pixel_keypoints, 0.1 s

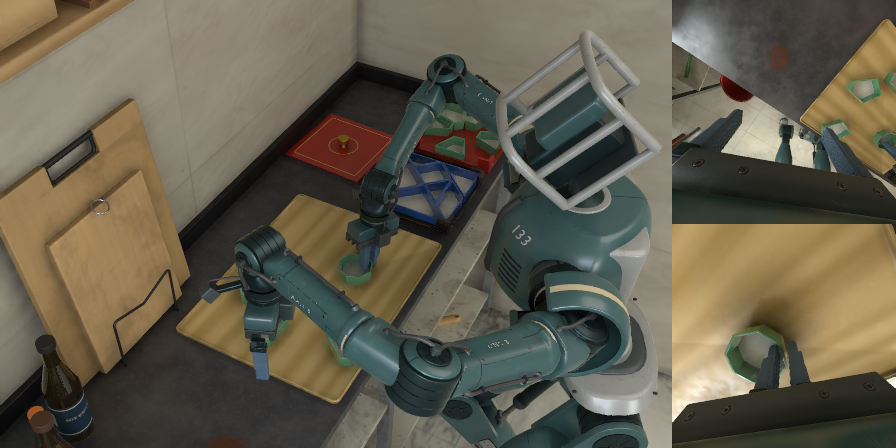R 73 85 1826, -8 78 62, 80 -32 50, 13. L -109 195 1330, 0 75 66, 12 -66 74, 110. Base. Camera 1301, 0 -75 -66

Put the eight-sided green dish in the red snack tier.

R537492500527557502535552498
